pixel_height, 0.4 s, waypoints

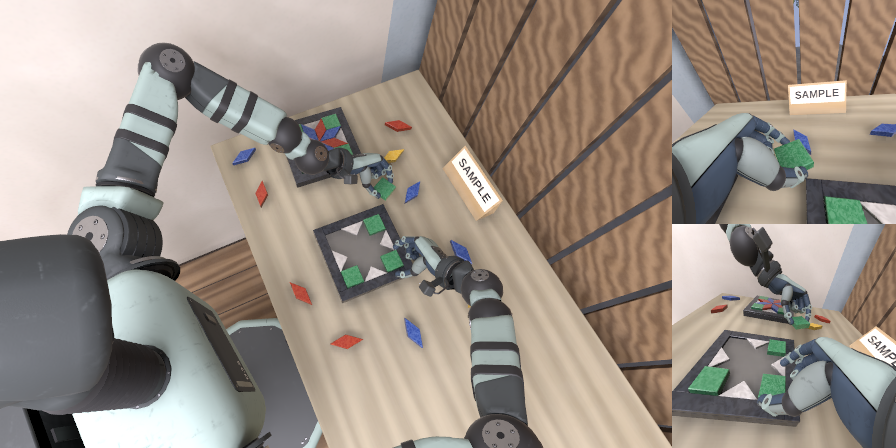R 136 834 255, -62 79 -1, -3 0 100, 31, tips 13 9 104, 13 69 105, 5 36 62, -8 34 55. L 112 831 429, 52 75 -41, -63 1 -78, 23, tips 13 -14 104, 13 -61 105, 5 -38 52, -8 -35 47. Base. Camera 906, 0 93 37, 100 0 0

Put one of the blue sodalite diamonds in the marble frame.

R445248072500543502499t500500500m500500500r500500500 L350217075500543500485t500488498i501511498m500500500r500500500 B500500500
